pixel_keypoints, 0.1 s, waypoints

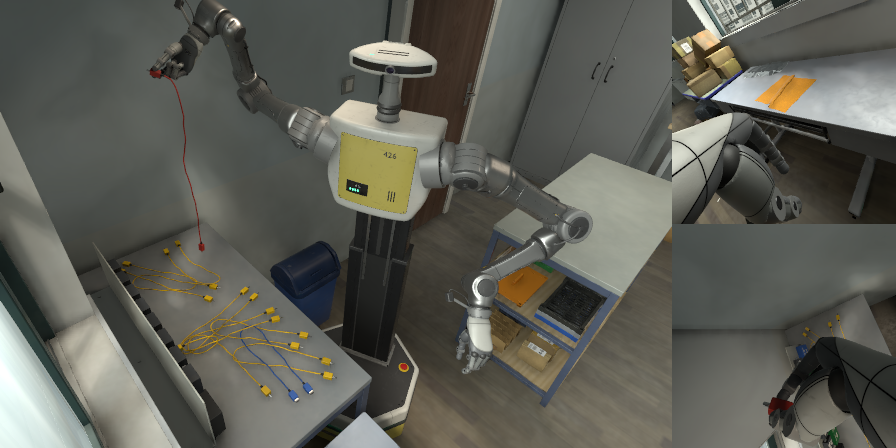R -507 -434 1169, -47 66 -58, -37 45 81, 3, tips 16 38 134, 17 65 135, 7 48 68, -11 47 60. L 366 401 1194, -22 79 57, -13 -60 79, 17, tips 15 -27 134, 16 -74 136, 7 -47 80, -11 -43 72. Base. Camera 1146, 4 -79 -61

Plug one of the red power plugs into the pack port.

R350244500321267503321273497t505531487i505469485m500500500r500498500 L641667499622697500627713500t500500500i500499500m500500500r500500499 B501500500
